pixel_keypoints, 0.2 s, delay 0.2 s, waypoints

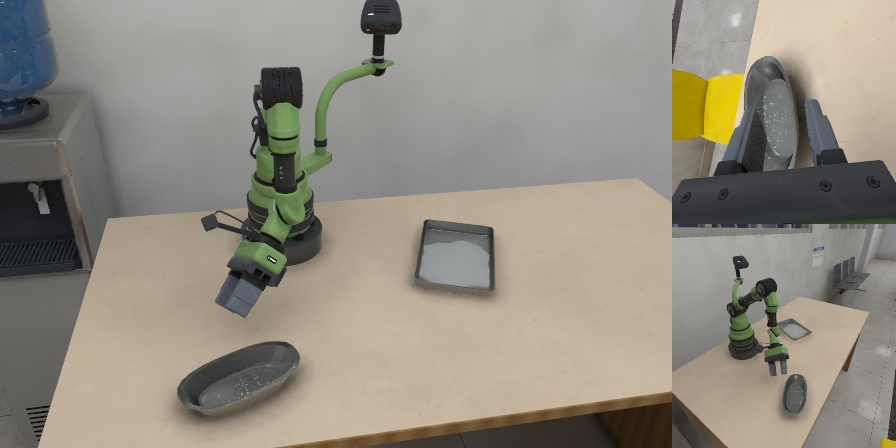R -166 129 944, -47 85 -25, -50 -3 86, 40. Camera 706, 1 -86 -51

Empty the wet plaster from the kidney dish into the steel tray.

R438483498409580498396574498
